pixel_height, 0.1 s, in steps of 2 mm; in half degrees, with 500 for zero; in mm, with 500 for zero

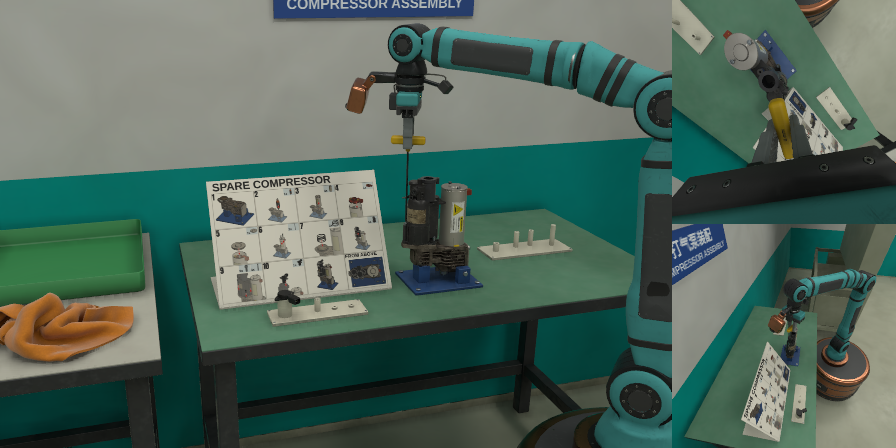R 168 343 1595, 0 100 1, -20 1 -98, 17. Camera 1444, 0 32 95, 100 0 0

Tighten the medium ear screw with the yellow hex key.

R408141550499424500483
